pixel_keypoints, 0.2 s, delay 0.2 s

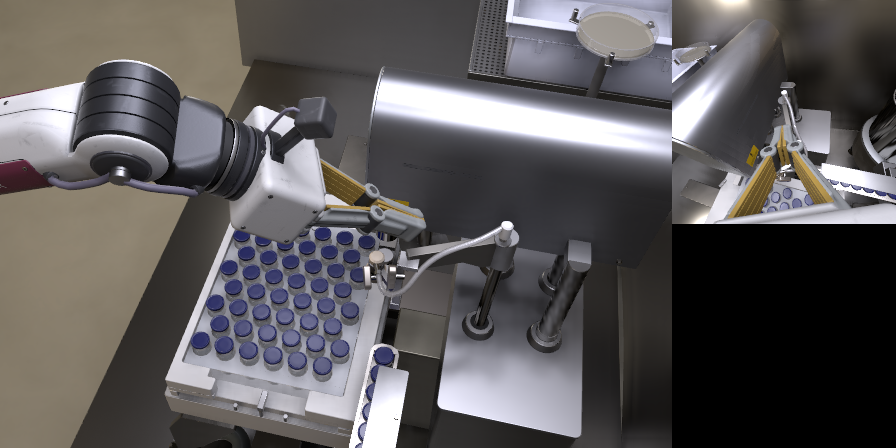R 66 -1 680, 80 27 53, 15 77 -61, 0. Camera 1128, 1 -62 -78

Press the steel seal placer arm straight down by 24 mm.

R479474531575511529581540526
